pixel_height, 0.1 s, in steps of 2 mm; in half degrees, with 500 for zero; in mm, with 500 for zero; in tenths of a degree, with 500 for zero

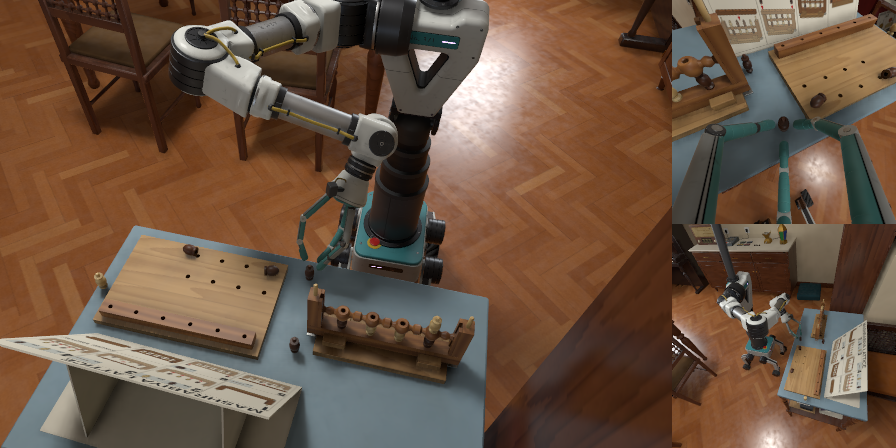R -1 906 641, -39 78 -50, -44 32 84, 31, tips 0 -22 199, 19 11 199, -19 11 199. Base. Camera 1758, 4 77 63, 100 -5 0

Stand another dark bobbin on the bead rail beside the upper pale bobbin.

R311267418500500500499t500501500i500500500m500500500 B500500500
